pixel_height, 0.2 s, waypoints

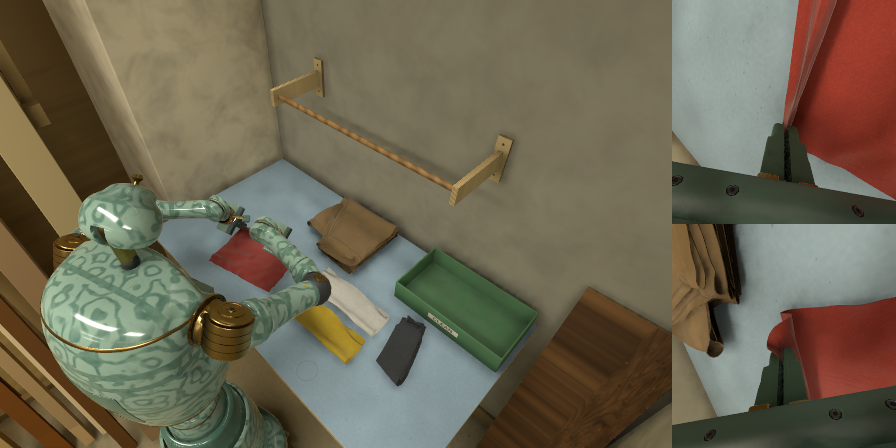R -204 1095 995, 24 86 45, -47 51 -72, 2. L -392 1101 1111, 22 86 46, -44 51 -74, 3. Base. Camera 1158, -2 70 71, 100 2 0

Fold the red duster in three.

R289243062500500500502 L244223057500500500497
